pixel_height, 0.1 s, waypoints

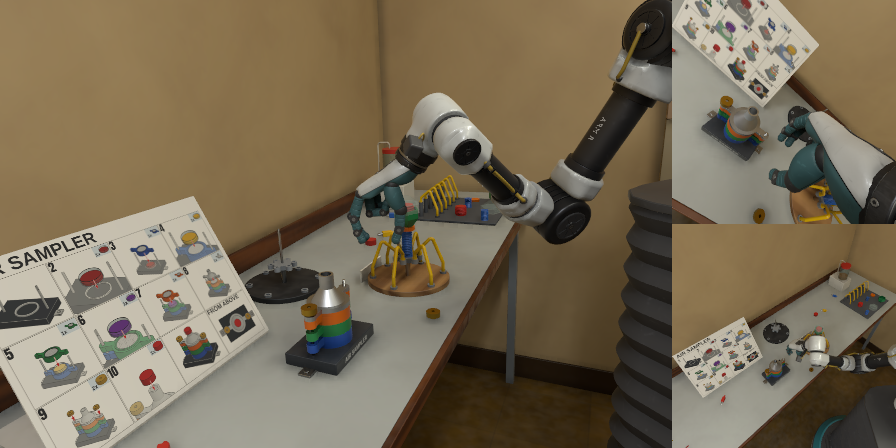R 58 268 838, -1 100 0, -92 -1 38, 44, tips 15 18 125, 24 77 126, 7 76 126, -10 40 66, -22 39 59. Base. Camera 461, -2 28 96, 100 7 0

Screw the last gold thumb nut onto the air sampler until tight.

R410243164500497499501t500500500i500499500m500500500r500502498l500500500 B500500500
